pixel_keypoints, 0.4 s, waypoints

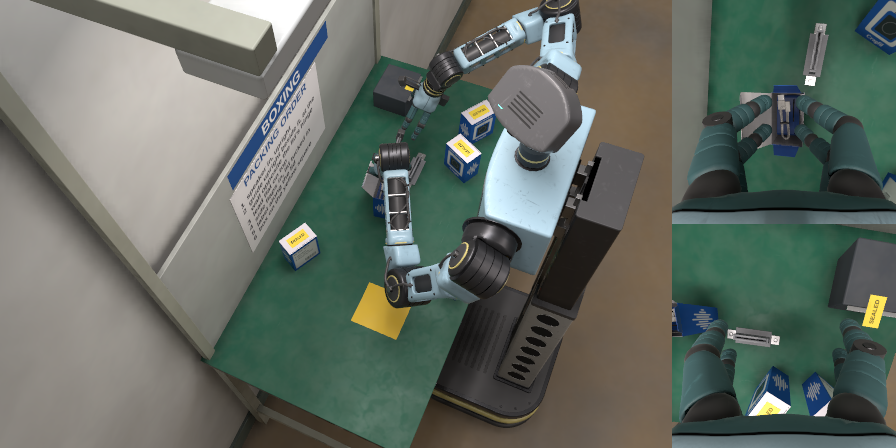R 218 -305 1877, -26 36 90, 29 -85 43, 112, tips 19 -66 131, 19 66 131, -19 66 131, -19 -66 131. L 142 -141 1798, 3 7 100, 95 30 -5, 24, tips 19 20 131, 19 -20 132, -19 -22 131, -19 21 131. Base. Camera 1690, -8 -47 -88

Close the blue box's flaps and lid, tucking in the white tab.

R593301500t500500500i500500500m500500500r500499500 L554408497560422497543414497t500503500i500497499m500499500r500502500 B500500500
